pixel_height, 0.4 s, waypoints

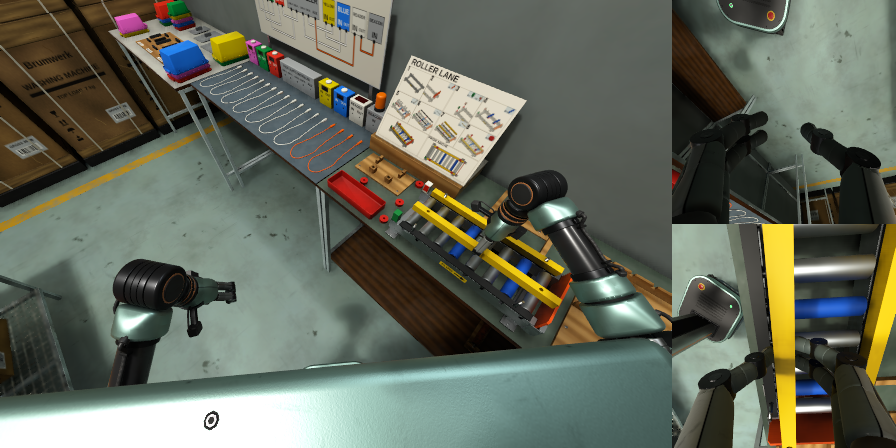R 398 602 327, 0 100 0, 72 0 70, 15, tips 0 -16 144, 12 16 146, -12 16 146. L -291 601 185, -2 98 21, -97 3 -23, 36, tips 0 27 145, 12 -26 146, -12 -26 147. Base. Camera 731, 0 83 56, 100 0 0

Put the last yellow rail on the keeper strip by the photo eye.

R476248121500500500485t500530482i500473487m500473487 L216297130500500500501t500500500i500499500m500500500 B500500500
